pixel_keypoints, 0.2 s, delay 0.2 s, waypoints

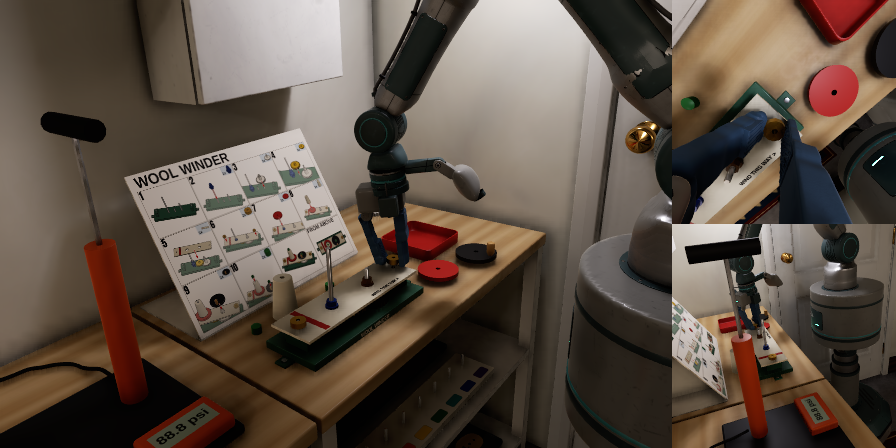R 118 64 1040, 17 92 34, 96 -8 -26, 23. Base. Camera 517, -6 -93 -37

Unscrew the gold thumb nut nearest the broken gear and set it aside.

R553439496555530495569530497 B501500500
